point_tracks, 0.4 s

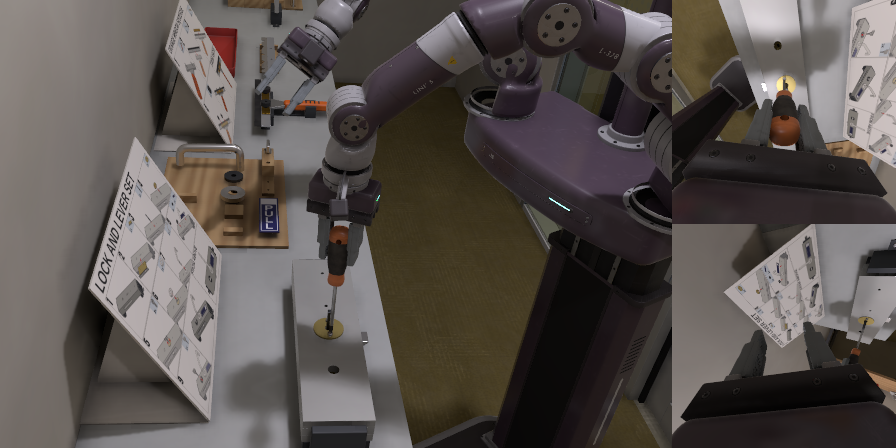R -108 -224 1276, -58 81 -9, 77 58 24, 52. L 4 41 1066, -7 82 57, -95 -23 21, 33. Base. Camera 879, 8 -82 -56
0: (313.7, 44.7, 1.288)
1: (258.5, 84.8, 1.268)
2: (290.4, 110.0, 1.285)
10: (344.6, 181.8, 0.997)
11: (321.2, 246.1, 1.071)
12: (354.8, 254.5, 1.060)
base: (0.000, 0.000, 0.000)

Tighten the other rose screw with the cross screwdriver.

0: (313.6, 44.8, 1.288)
1: (258.4, 84.9, 1.268)
2: (290.3, 110.0, 1.285)
10: (344.9, 181.5, 0.998)
11: (325.9, 254.8, 1.054)
12: (348.7, 245.8, 1.078)
